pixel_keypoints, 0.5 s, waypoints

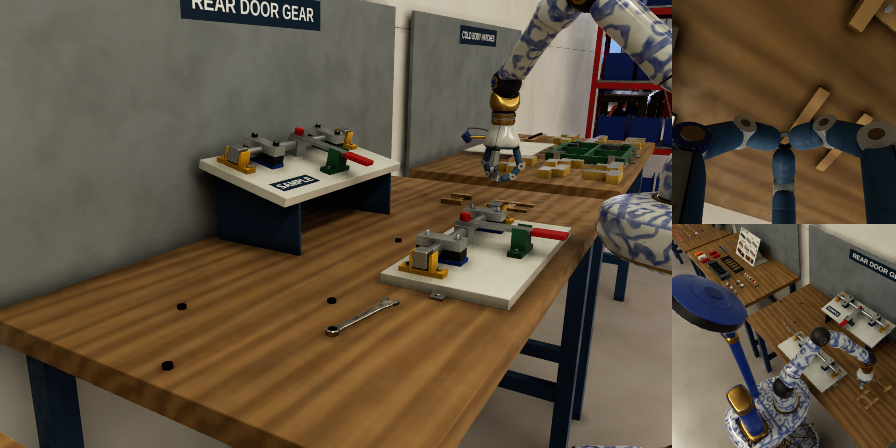R 425 -112 1522, 0 96 28, 53 -23 81, 10, tips 0 -12 133, 11 7 133, -12 7 133. Base. Camera 376, 0 -96 -26

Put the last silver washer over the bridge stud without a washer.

R645374374639452378642451374t500503498i495497497m505497497
